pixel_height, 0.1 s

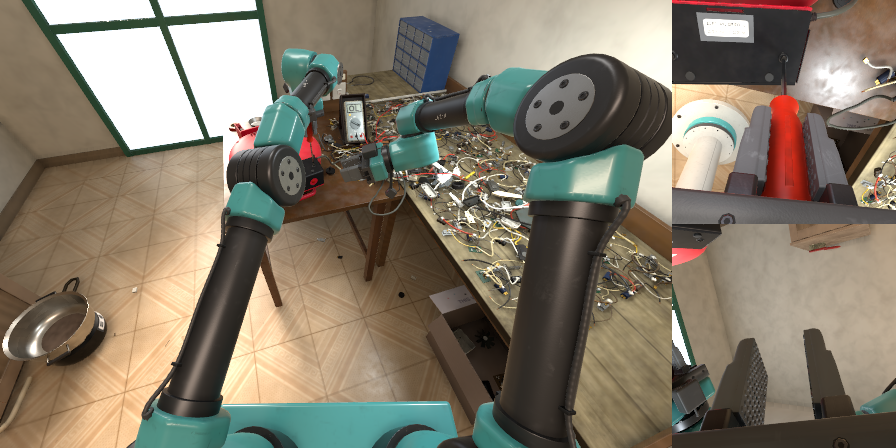R 29 459 594, -92 38 7, -8 0 -100, 29. L -87 459 802, 4 99 13, 92 -8 39, 21. Camera 739, 0 75 66, 100 0 0

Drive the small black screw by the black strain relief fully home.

L307128282499469497479
